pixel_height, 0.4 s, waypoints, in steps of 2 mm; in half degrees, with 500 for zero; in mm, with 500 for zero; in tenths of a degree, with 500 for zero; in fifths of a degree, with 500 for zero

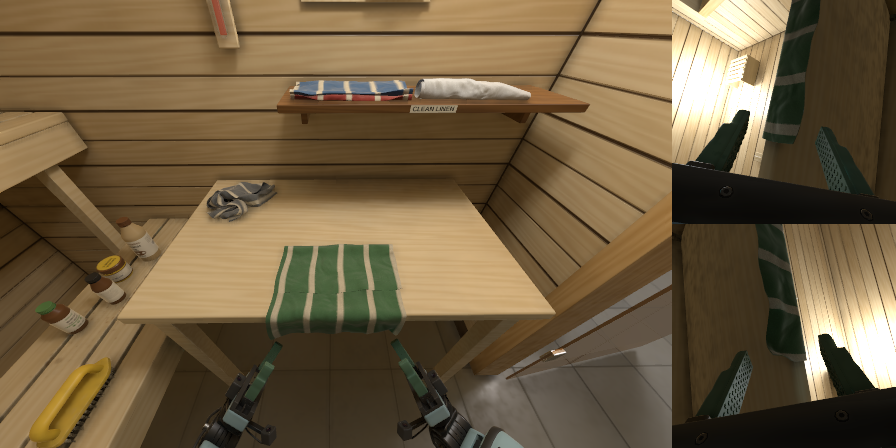R 144 549 176, -55 -63 55, -2 -64 -76, 65. L -140 547 168, 54 -64 55, -1 65 76, 65. Base. Head 0 42. Camera 1262, 0 67 74, 100 0 0

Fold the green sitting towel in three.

R393338361500500500497 L277342361500500500497 E499500
